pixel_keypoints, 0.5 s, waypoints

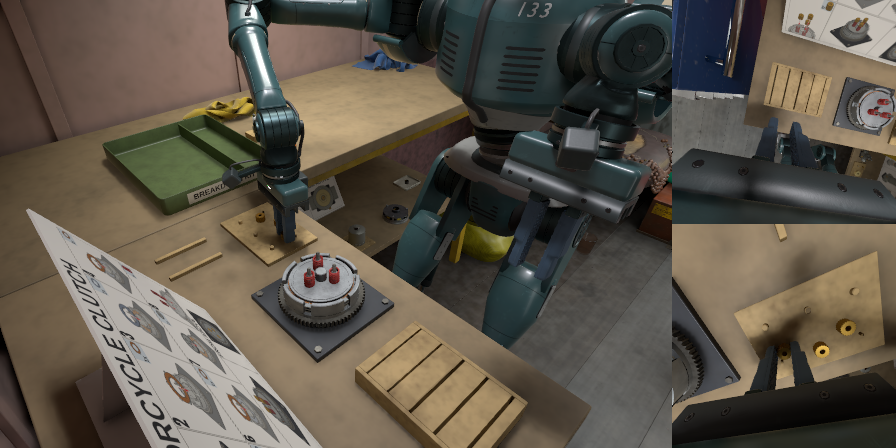R -95 15 821, 0 81 59, -54 -49 68, 20. L 204 38 450, -18 88 43, -67 -43 60, 18. Base. Camera 515, -1 -81 -58

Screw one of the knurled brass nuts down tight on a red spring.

R444419492452507502445500484 B500500500
